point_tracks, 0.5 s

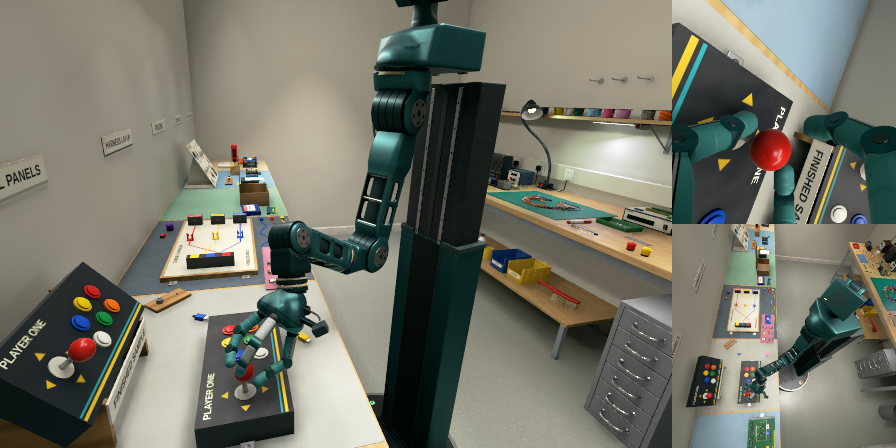R -158 251 607, -52 77 -38, -70 -63 -32, 47, tips 0 -33 153, 24 14 151, -30 17 152. Base. Camera 553, 4 -94 -33
0: (283.5, 308.1, 0.652)
1: (258.9, 377.2, 0.617)
2: (228.4, 357.8, 0.596)
3: (0.000, -0.033, 0.153)
4: (0.024, 0.014, 0.151)
5: (-0.030, 0.017, 0.152)
base: (0.000, 0.000, 0.000)

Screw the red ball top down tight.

0: (265.6, 301.6, 0.668)
1: (253.9, 370.6, 0.642)
2: (240.8, 365.9, 0.583)
4: (0.029, 0.016, 0.153)
5: (-0.029, 0.017, 0.152)
